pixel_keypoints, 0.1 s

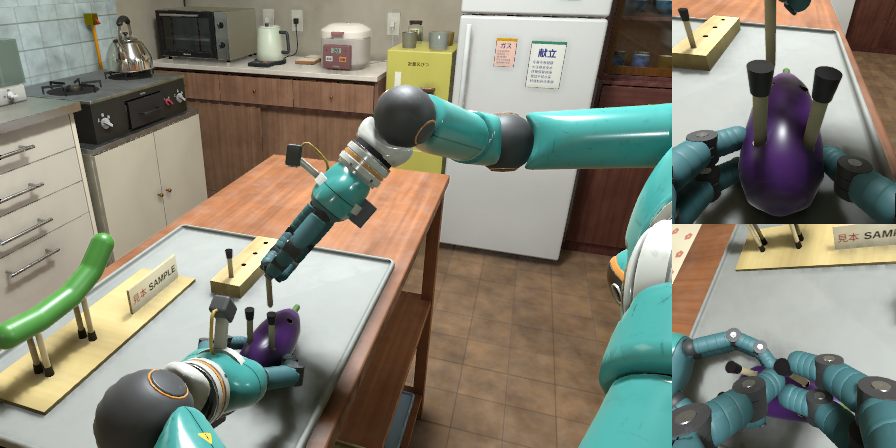R -72 51 647, -65 75 11, 3 -12 99, 0, tips 0 -8 145, 12 10 147, -12 3 144. L -87 158 629, 24 5 97, 96 11 -25, 45, tips 0 31 145, 12 -31 146, -12 -31 146. Base. Camera 450, 1 -90 -43

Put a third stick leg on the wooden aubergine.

R504453500439567500442562500t500506497i500491497m500499499 L380734501446704504407693498t500467488i500528491m500527490 B500500500
